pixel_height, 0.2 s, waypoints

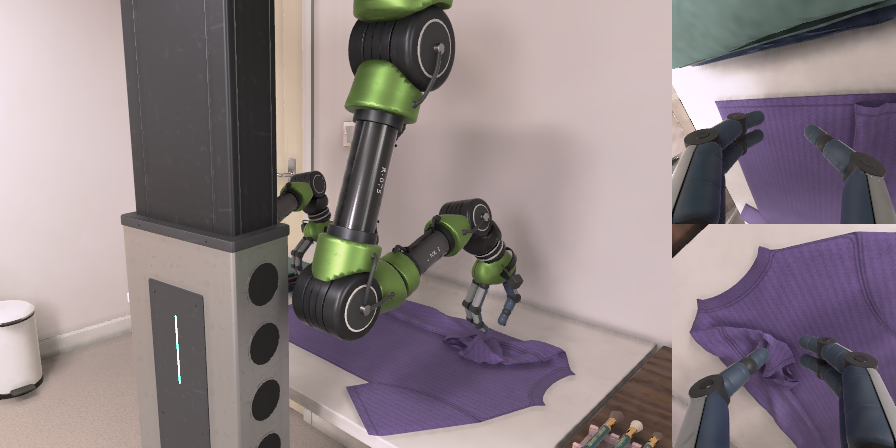R 318 466 1055, 5 100 5, -93 7 -37, 33, tips 0 -26 146, 12 24 147, -12 24 147. L -65 504 1447, -23 94 -24, 82 32 47, 44, tips 0 31 146, 12 -29 147, -12 -30 147. Base. Camera 590, 0 25 97, 100 -1 0

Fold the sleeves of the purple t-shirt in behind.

R485323110498509502499t500501500i500500500m500499500 L309272086t500500500i500500500m500501500 B500500500
